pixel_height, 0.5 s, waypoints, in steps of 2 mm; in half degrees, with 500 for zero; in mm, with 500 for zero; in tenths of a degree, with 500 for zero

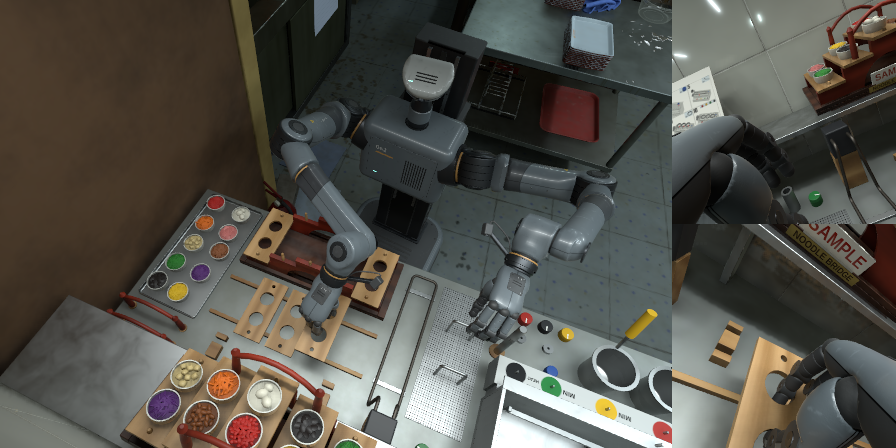R -8 978 354, -1 100 0, -63 -1 -78, 9, tips 17 28 123, 25 63 124, 6 44 68, -13 41 60. L 318 849 313, -38 88 -30, 25 41 88, 36, tips 17 -20 124, 26 -73 125, 6 -73 125, -15 -73 121. Base. Camera 1869, 2 84 55, 100 -3 0

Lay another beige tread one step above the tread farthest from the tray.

R333282477500500499491t501504499i499496499m500500500r500500500 L474319510500500500499t500500500i500499500m500500500r500500500
